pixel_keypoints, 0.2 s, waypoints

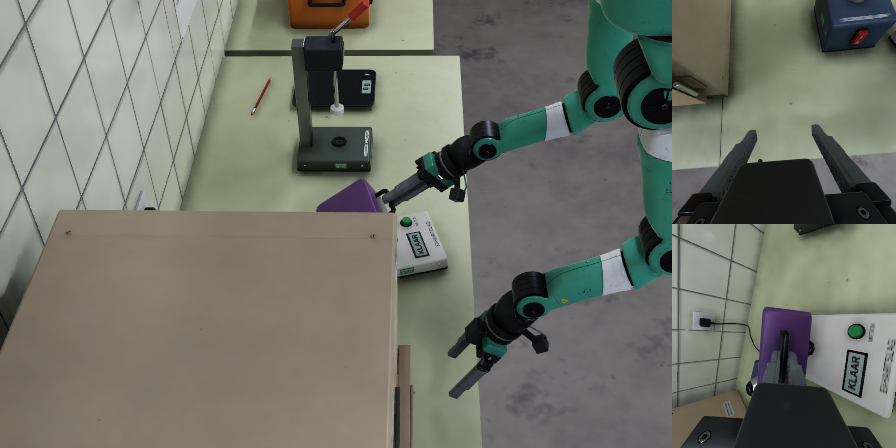R 116 -50 1901, -74 47 48, 67 43 60, 10. L 219 270 1659, -44 63 64, 7 -69 72, 80. Base. Camera 1442, -5 -72 -69

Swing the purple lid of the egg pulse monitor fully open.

R558407478510447480517454478 L653665500 B500501500
